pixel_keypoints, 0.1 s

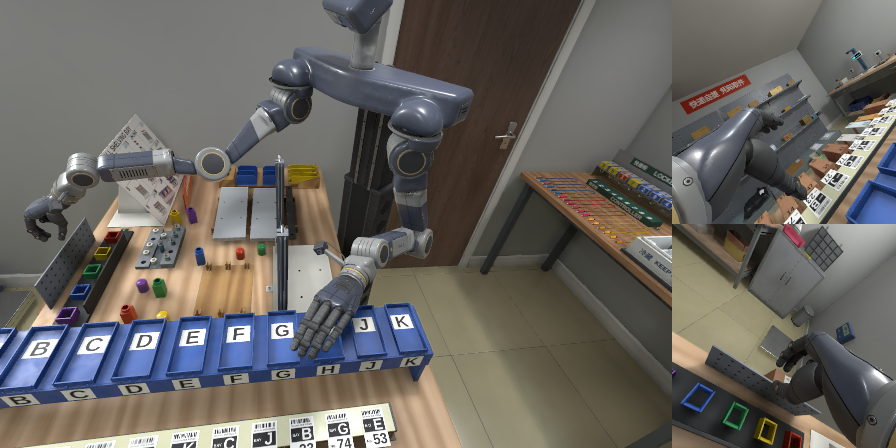R -773 33 889, -20 77 60, -96 -5 -26, 20, tips 15 29 125, 23 65 125, 6 64 125, -10 40 66, -22 39 59. L -50 216 598, -43 89 -13, 21 23 95, 96, tips 15 12 123, 21 -106 124, 4 -106 125, -13 -107 122, -28 -104 102. Base. Camera 1610, 10 -79 -61

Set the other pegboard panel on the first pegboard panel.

R213469543232522538212519534t500500499i500500500m500500500r500500500l500500500 L500584500 B500500500
